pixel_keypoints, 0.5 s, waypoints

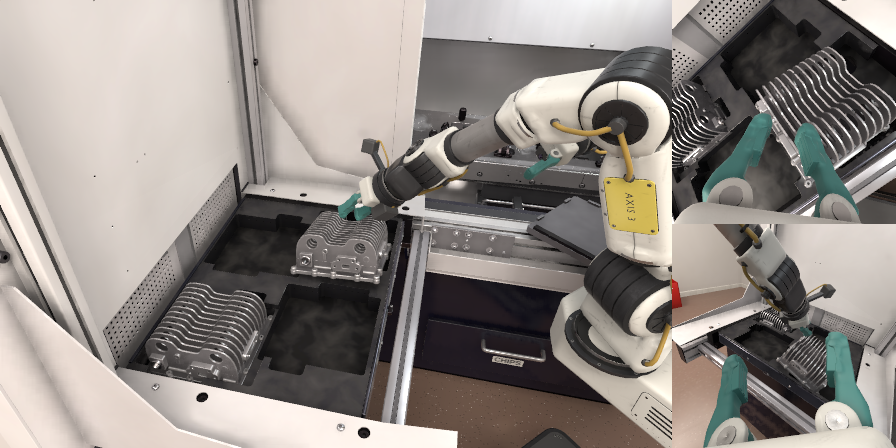R 318 -124 856, -94 27 -21, -33 -84 43, 72. L 32 -24 916, -59 37 71, 79 12 60, 23. Camera 1564, 0 -81 -59

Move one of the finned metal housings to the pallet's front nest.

R738369500694424500668362500 L561486456526513470509491481
